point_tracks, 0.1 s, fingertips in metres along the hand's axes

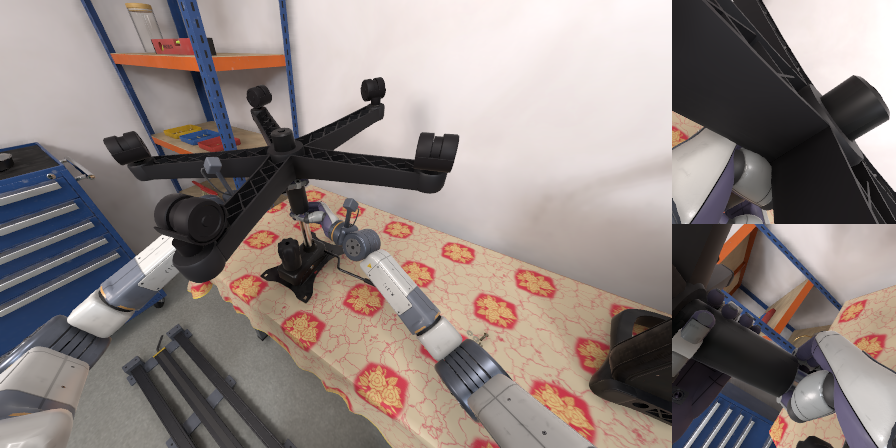R -120 -32 635, -99 -3 12, 11 -61 78, 0, tips 13 43 120, 19 55 122, 4 49 123, -12 56 121, -27 69 110. L -82 -118 565, 98 -13 13, 18 61 -77, 14, tips 13 -29 121, 21 -60 124, 4 -57 122, -12 -63 121, -27 -75 109. Base. Head 8 38. Camera 1324, 0 -78 -62
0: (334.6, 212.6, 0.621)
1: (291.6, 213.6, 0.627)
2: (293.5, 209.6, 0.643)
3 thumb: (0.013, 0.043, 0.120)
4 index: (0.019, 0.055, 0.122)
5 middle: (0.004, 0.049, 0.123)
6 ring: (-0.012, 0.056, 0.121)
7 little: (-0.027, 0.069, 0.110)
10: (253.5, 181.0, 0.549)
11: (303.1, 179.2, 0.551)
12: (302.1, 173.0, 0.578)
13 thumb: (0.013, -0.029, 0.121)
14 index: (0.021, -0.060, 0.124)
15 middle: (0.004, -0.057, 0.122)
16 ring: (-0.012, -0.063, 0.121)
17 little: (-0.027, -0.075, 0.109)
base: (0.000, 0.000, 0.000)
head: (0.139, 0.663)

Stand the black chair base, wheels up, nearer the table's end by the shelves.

0: (333.1, 210.4, 0.605)
1: (288.9, 209.7, 0.609)
2: (290.9, 205.7, 0.625)
3 thumb: (0.019, 0.067, 0.108)
4 index: (0.020, 0.045, 0.118)
5 middle: (0.005, 0.043, 0.120)
6 ring: (-0.012, 0.054, 0.120)
7 little: (-0.027, 0.066, 0.109)
10: (246.3, 172.2, 0.526)
11: (298.3, 172.9, 0.541)
12: (297.7, 169.3, 0.556)
13 thumb: (0.018, -0.055, 0.112)
14 index: (0.020, -0.045, 0.119)
15 middle: (0.004, -0.055, 0.121)
16 ring: (-0.012, -0.061, 0.120)
17 little: (-0.027, -0.071, 0.109)
head: (0.141, 0.664)
